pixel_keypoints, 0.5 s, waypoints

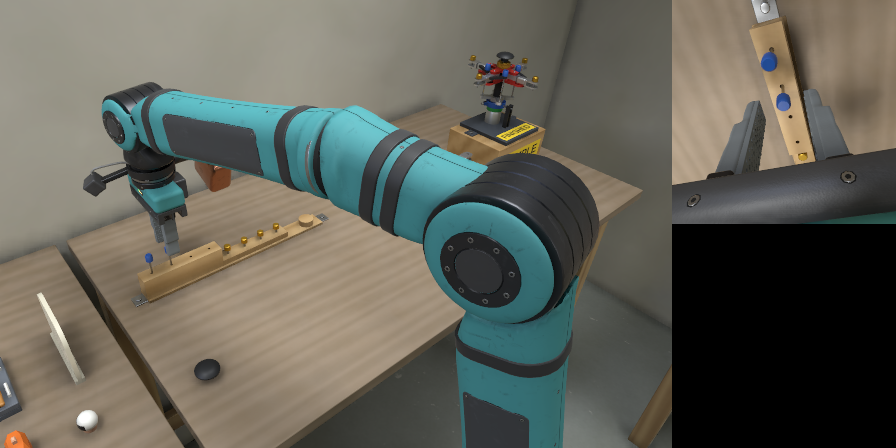R -283 28 893, -2 81 59, -62 -47 63, 34. Camera 1499, 2 -81 -59

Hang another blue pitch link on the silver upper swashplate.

R319436503334532515330523491
